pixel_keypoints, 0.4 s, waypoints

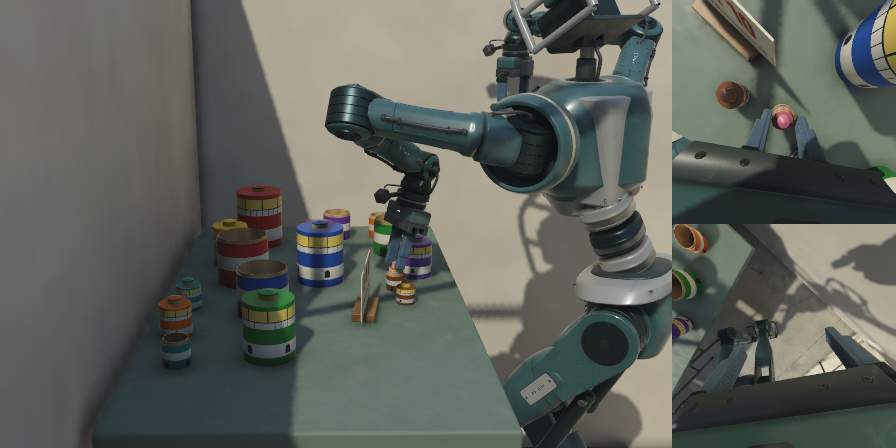R 446 -301 2081, 0 96 27, 60 -22 77, 110. L 126 78 1740, -24 96 15, -39 -24 89, 34. Base. Camera 602, 0 -96 -27

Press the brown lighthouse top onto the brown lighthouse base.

R677250500 L574465499552542497565552498 B500500500
